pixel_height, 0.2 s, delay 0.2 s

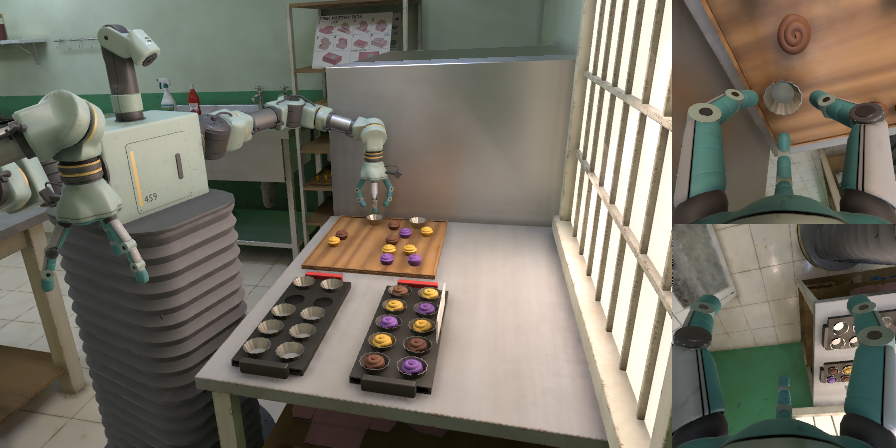R -398 344 758, 0 100 0, 81 0 59, 142, tips 0 -82 147, 71 41 147, -71 41 147. L 100 546 1607, 0 100 -1, -5 -1 -100, 66, tips 0 41 147, 36 -21 147, -35 -20 147. Base. Camera 623, -2 35 94, 100 5 0

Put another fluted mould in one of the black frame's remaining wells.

R102267279 L374204073500500500501t500500500i500500500m500500500 B500500500
